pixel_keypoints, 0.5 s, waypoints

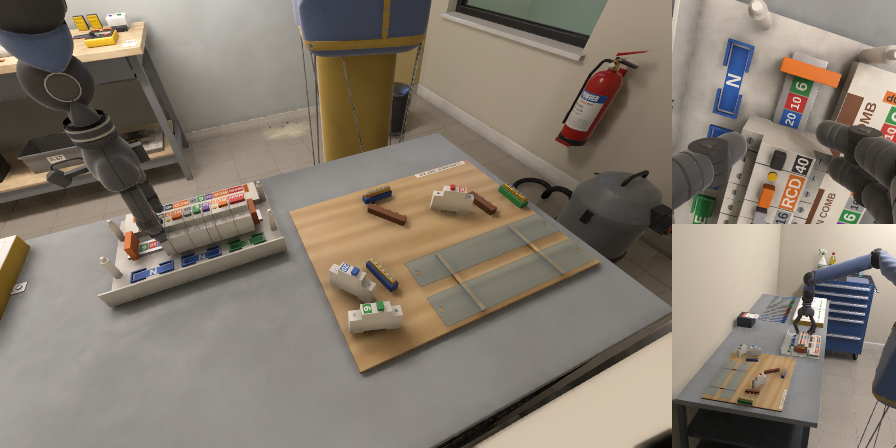R -356 -6 585, 4 70 71, -59 -56 58, 59, tips 0 -41 176, 15 34 177, -15 47 178. Base. Camera 1337, -3 -70 -71

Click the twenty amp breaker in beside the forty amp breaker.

R289383400332487416319457414t500500500i500506500m500493500 B500500500
